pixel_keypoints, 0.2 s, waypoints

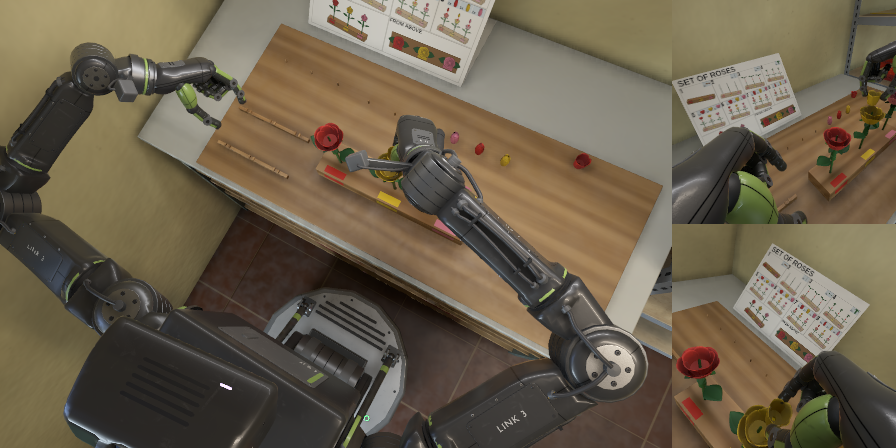R 106 -124 811, -12 16 98, 17 -97 18, 14, tips 15 26 124, 15 65 126, 7 44 69, -10 41 62, -21 40 56. L -201 -211 849, 51 51 69, -72 70 1, 31, tips 15 -15 125, 15 -79 126, 6 -44 74, -10 -40 66, -22 -39 59. Base. Camera 1017, -14 -21 -97

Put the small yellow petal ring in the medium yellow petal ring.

R572365515552410515554394512t499503499i500497499m500500500r500500499l500500500 L343256499382343500401315500t500500500i500500500m500500500r500500500l500500500 B500500500
